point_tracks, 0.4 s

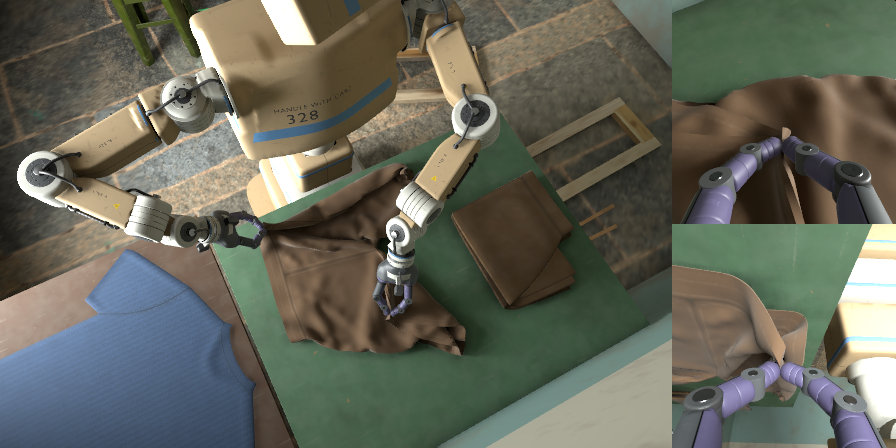R -187 9 1119, 57 -2 82, -44 -85 28, 0, tips 0 -12 145, 0 4 146. L 131 207 1098, -9 84 53, -99 -10 0, 0, tips 0 6 147, 0 -9 148. Base. Camera 1159, 1 -33 -94
0: (221.1, 228.1, 1.021)
1: (260.4, 230.3, 1.116)
2: (257.2, 223.4, 1.122)
3: (0.000, -0.012, 0.145)
4: (0.000, 0.004, 0.146)
10: (397.0, 269.4, 1.035)
11: (385.1, 308.3, 1.098)
12: (393.3, 309.2, 1.098)
13: (0.000, 0.006, 0.147)
14: (0.000, -0.009, 0.148)
base: (0.000, 0.000, 0.000)

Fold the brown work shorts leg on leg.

0: (221.0, 228.1, 1.020)
1: (260.4, 230.3, 1.116)
2: (257.2, 223.4, 1.122)
3: (0.000, 0.012, 0.132)
4: (0.000, -0.029, 0.122)
10: (398.6, 267.9, 1.024)
11: (386.2, 307.0, 1.088)
12: (394.7, 307.8, 1.088)
13: (0.000, -0.022, 0.129)
14: (0.000, 0.032, 0.120)
base: (0.000, 0.000, 0.001)
